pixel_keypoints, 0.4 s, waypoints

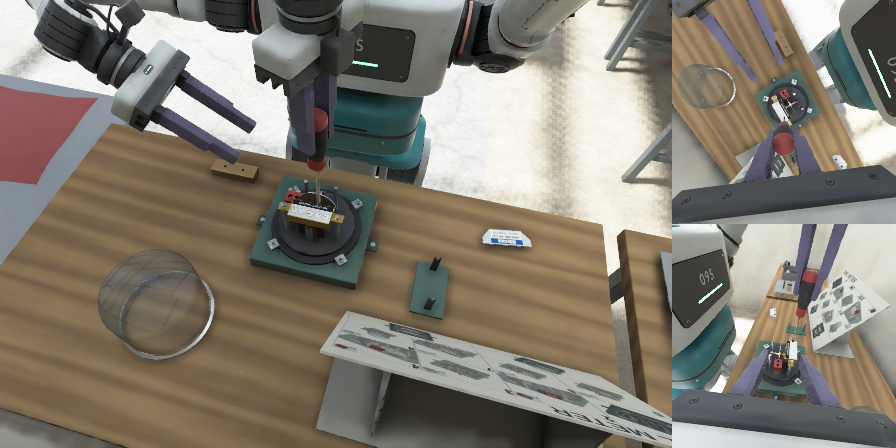R -150 -131 654, 80 48 36, -25 81 -53, 56. L -28 -118 561, -1 54 84, 59 -68 44, 29. Base. Camera 1586, 1 -54 -84

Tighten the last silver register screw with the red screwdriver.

R330304500 L456246506459348504466379506 B500500500
